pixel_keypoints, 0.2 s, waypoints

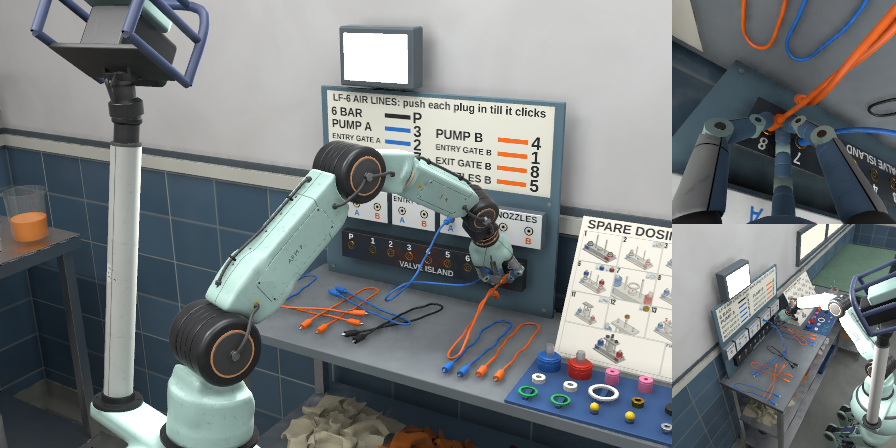R 372 119 1820, 35 61 72, -83 -15 53, 4, tips 0 -21 144, 4 2 147, -5 1 147. Base. Camera 1677, -3 -95 -32

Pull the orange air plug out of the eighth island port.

R649530496675582489646573502t500532478i458476449m542478450 B500500500
